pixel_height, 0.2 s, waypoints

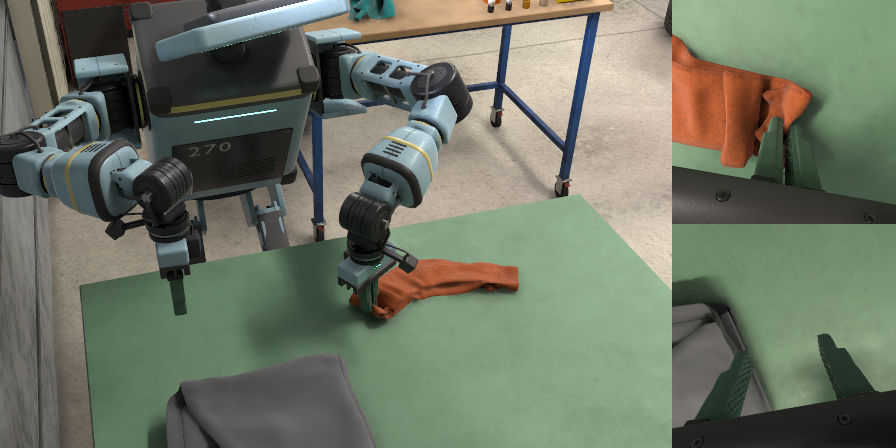R -264 927 1075, 2 100 -9, -24 9 97, 61. L 60 1063 1210, 5 100 4, -68 7 -73, 4. Base. Camera 1091, 0 59 81, 100 0 0

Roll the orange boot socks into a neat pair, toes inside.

R178295163 L371293044492500508501 B500500500
